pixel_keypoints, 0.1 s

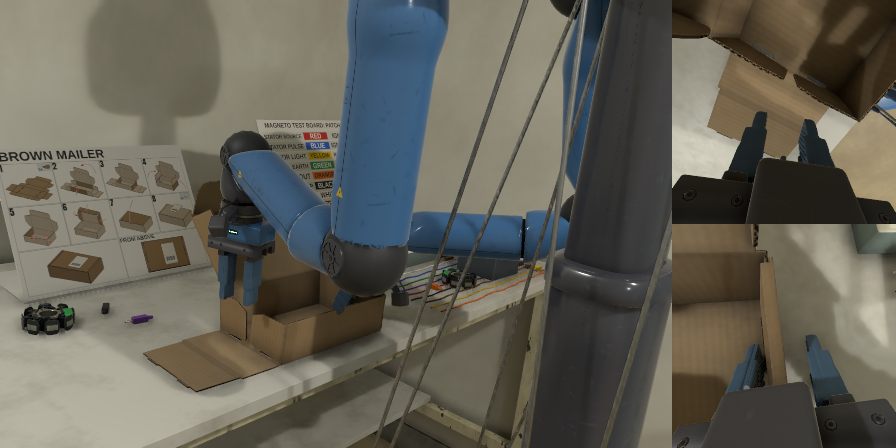R 25 152 1249, -34 63 70, 67 -36 65, 44. L -156 111 1008, -9 97 24, 90 19 -40, 35. Base. Camera 467, 9 -97 -23

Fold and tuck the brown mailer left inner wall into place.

R534572503501631506522609504 L390499481393611490379607472 B500500500
